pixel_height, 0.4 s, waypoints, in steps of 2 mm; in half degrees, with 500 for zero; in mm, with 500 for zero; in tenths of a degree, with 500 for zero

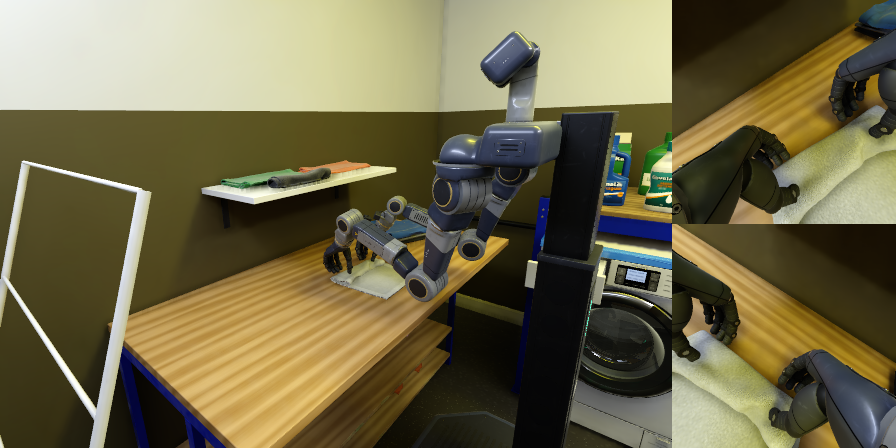R 108 514 1300, -5 97 -22, -83 9 56, 35, tips 15 22 124, 21 72 125, 4 71 125, -12 72 121, -28 74 109. L 16 514 1195, 21 97 8, 67 -9 -74, 35, tips 15 -21 125, 21 -72 126, 4 -71 126, -13 -72 122, -28 -75 109. Base. Camera 1354, -1 28 96, 100 3 0

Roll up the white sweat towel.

R366261412498499498499t500500500i500500500m500500500r500500500l500500500 L343272411498501497501t500501500i500499500m500500500r500500500l500500499
